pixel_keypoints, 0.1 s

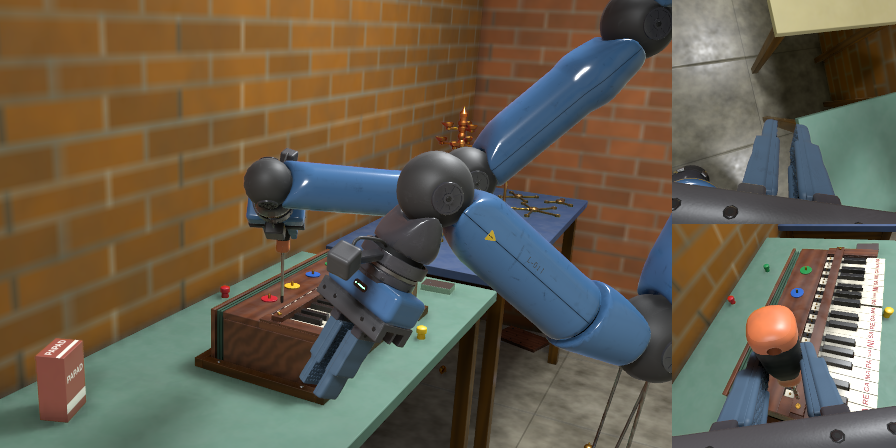R -97 10 1347, 3 33 94, 100 6 -5, 31. L -13 158 753, -49 86 14, -60 -45 66, 15. Base. Camera 677, 4 -96 -27

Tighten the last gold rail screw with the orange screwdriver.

R440468502442502501453503502 L545581500 B500500500
